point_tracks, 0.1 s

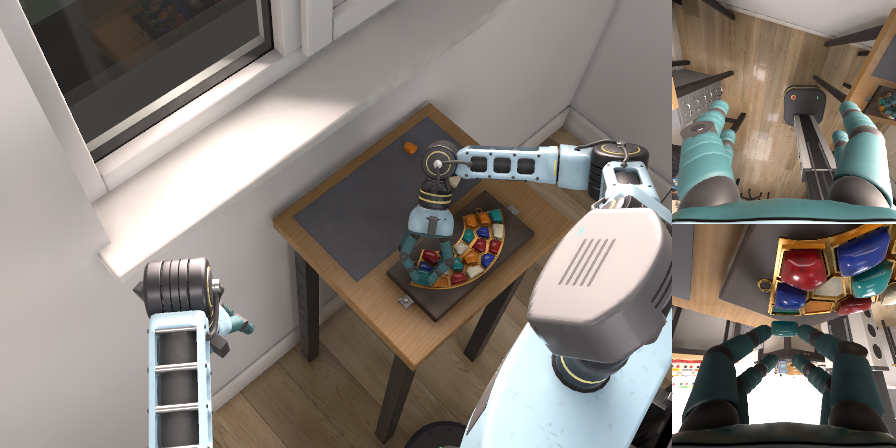R 167 93 1441, -11 95 28, 99 13 -5, 26, tips 19 -20 131, 19 22 131, -19 17 130, -19 -15 130. L -175 179 1016, -2 49 87, 58 -71 41, 112, tips 19 66 131, 19 -66 131, -19 -66 131, -19 66 131. Base. Camera 1366, 2 -49 -87
0: (431.6, 211.8, 1.407)
1: (410.5, 270.3, 1.442)
2: (434.2, 273.5, 1.440)
3: (0.019, -0.020, 0.131)
4: (0.019, 0.022, 0.131)
5: (-0.019, 0.017, 0.130)
6: (-0.019, -0.015, 0.130)
10: (191.9, 322.7, 0.912)
11: (236.1, 319.1, 1.043)
12: (172.6, 395.1, 0.989)
13: (0.019, 0.066, 0.131)
14: (0.019, -0.066, 0.131)
15: (-0.019, -0.066, 0.131)
16: (-0.019, 0.066, 0.131)
base: (0.000, 0.000, 0.000)

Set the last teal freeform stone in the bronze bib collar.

0: (430.5, 215.9, 1.413)
1: (414.5, 274.9, 1.447)
2: (430.5, 276.7, 1.446)
3: (0.019, -0.017, 0.130)
4: (0.019, 0.016, 0.130)
5: (-0.019, 0.016, 0.131)
10: (191.9, 322.7, 0.912)
11: (236.2, 319.0, 1.043)
12: (172.6, 395.1, 0.989)
